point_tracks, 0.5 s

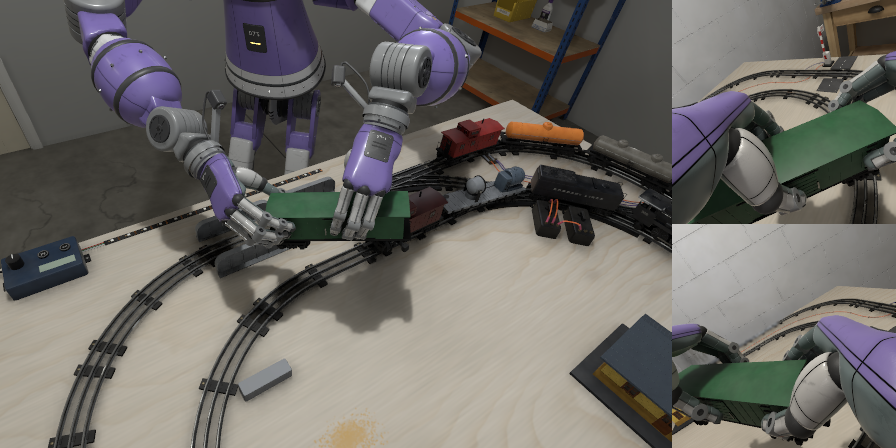R -74 -14 640, 87 40 30, -2 63 -78, 46, tips 15 14 124, 20 76 125, 4 75 125, -13 74 122. L 9 -12 635, -28 72 63, 11 -63 77, 46, tips 15 -15 124, 21 -77 125, 4 -76 125, -12 -75 121. Camera 642, 7 -71 -70
0: (209.0, 179.4, 0.603)
1: (288.0, 200.8, 0.666)
2: (283.3, 228.0, 0.614)
3: (0.015, 0.014, 0.124)
4: (0.020, 0.076, 0.125)
5: (0.004, 0.075, 0.125)
6: (-0.013, 0.074, 0.122)
10: (368.1, 147.2, 0.560)
11: (343.5, 201.5, 0.661)
12: (339.0, 229.0, 0.610)
13: (0.015, -0.015, 0.124)
14: (0.021, -0.077, 0.125)
15: (0.004, -0.076, 0.125)
16: (-0.012, -0.075, 0.121)

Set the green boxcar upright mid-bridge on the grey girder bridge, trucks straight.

0: (186.4, 179.8, 0.641)
1: (260.0, 192.6, 0.715)
2: (262.7, 211.5, 0.676)
3: (0.016, 0.042, 0.118)
4: (0.020, 0.061, 0.122)
5: (0.004, 0.067, 0.123)
6: (-0.012, 0.070, 0.121)
10: (331.4, 130.1, 0.631)
11: (311.2, 185.5, 0.723)
12: (313.6, 204.3, 0.684)
13: (0.016, -0.043, 0.118)
14: (0.021, -0.061, 0.122)
15: (0.004, -0.069, 0.123)
16: (-0.013, -0.071, 0.121)
